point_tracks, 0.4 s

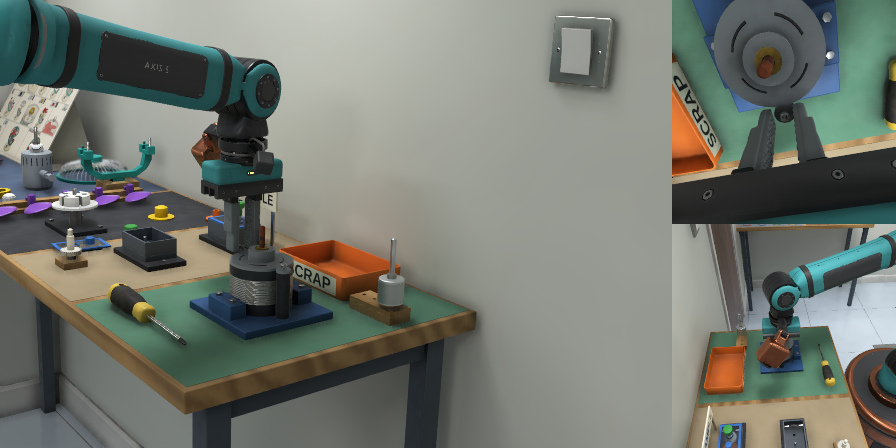R -138 25 1260, -4 97 25, -78 13 -61, 20. Camera 442, 4 -97 -25
0: (242.0, 159.6, 1.230)
1: (252.2, 238.4, 1.272)
2: (229.2, 242.1, 1.248)

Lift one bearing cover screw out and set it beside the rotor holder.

0: (242.1, 160.0, 1.230)
1: (246.7, 239.6, 1.266)
2: (235.1, 241.5, 1.254)
